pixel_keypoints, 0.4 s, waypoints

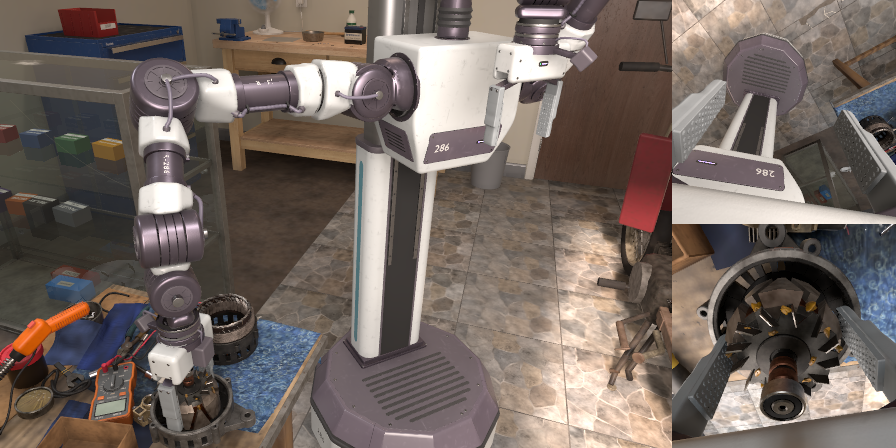R -238 288 813, -1 88 47, 26 -45 86, 93. L 299 -150 809, -1 89 47, -90 19 -39, 104. Camera 711, 1 -89 -46

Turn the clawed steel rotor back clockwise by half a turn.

R346675501343796504368725496 L694249500650370500707356500
